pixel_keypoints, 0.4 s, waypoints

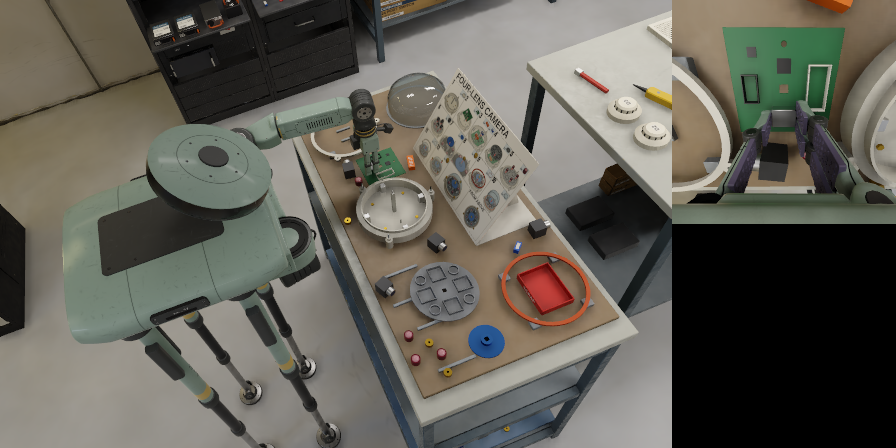R 107 -187 1716, 14 59 79, 33 73 -60, 29. Base. Camera 1312, -14 -59 -80

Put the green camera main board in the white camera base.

R532353436537389439535404442 B500500500
